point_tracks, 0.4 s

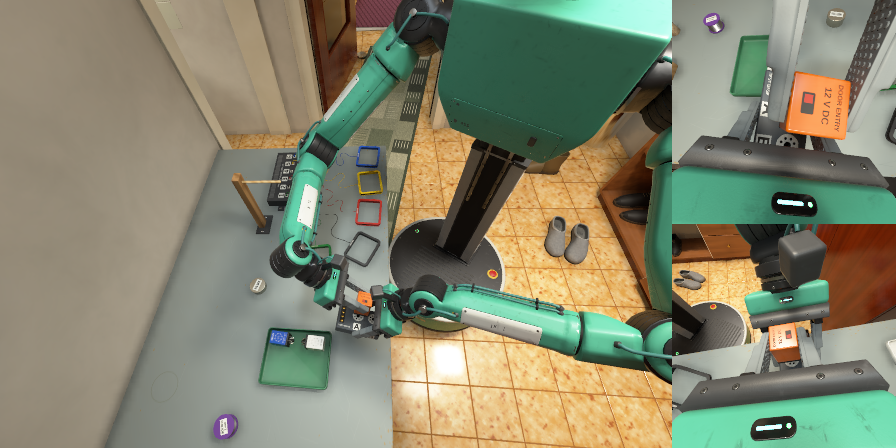R 65 181 721, 78 53 35, -17 71 -69, 34. L 60 244 771, -65 44 62, 17 -71 69, 65. Camera 922, -10 -53 -84
0: (322.5, 275.7, 0.679)
1: (363.7, 289.4, 0.739)
2: (361.2, 309.6, 0.702)
10: (395.5, 306.3, 0.697)
11: (360.7, 304.3, 0.800)
12: (356.8, 335.1, 0.742)

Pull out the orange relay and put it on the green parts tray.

0: (300.3, 271.4, 0.672)
1: (341.9, 287.5, 0.734)
2: (339.7, 303.7, 0.702)
10: (394.7, 305.8, 0.700)
11: (359.3, 307.2, 0.797)
12: (357.7, 334.8, 0.746)
